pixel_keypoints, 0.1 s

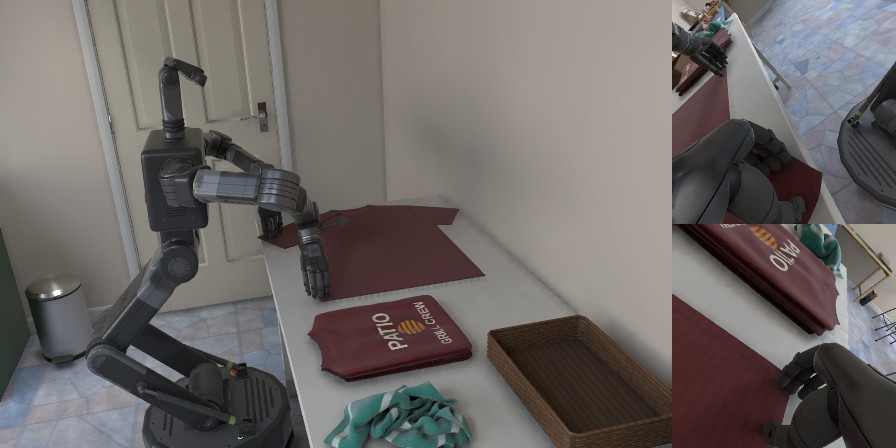R -39 189 1802, 6 92 38, 19 36 -91, 39, tips 15 20 124, 22 74 125, 4 74 125, -12 74 122, -27 76 109. L -243 35 2213, 7 93 37, -19 -35 92, 39, tips 15 -20 124, 21 -74 125, 4 -74 125, -12 -74 122, -27 -76 109. Base. Camera 1667, -7 -92 -38

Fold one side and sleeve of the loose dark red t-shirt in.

R483541501484591498487603503t500505500i499496501m500496500r500495500l500497500 L427467500430511498432518503t500496500i500505500m500504500r500505500l500503500 B500500500
